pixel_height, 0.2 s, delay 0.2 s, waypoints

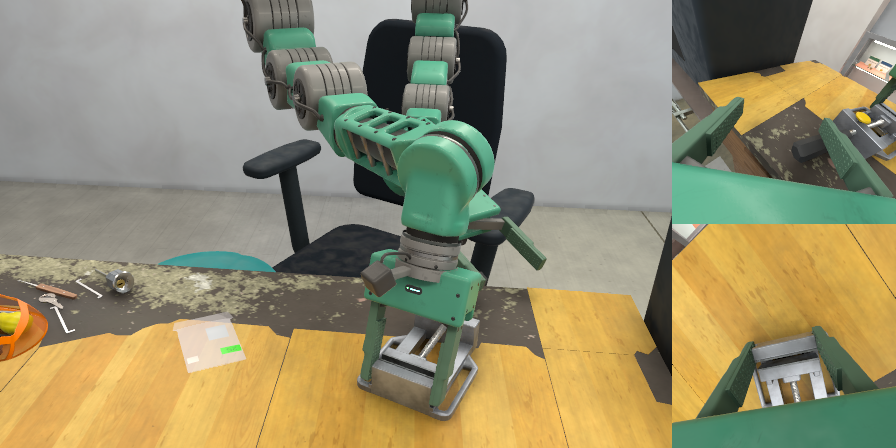R 72 470 537, -17 94 -30, -86 0 50, 72. L 236 448 746, 48 31 -82, -86 -1 -50, 103. Base. Camera 496, 0 45 89, 100 0 0

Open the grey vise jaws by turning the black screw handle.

R401387018500500500490 L538282038501500500501 B500500500
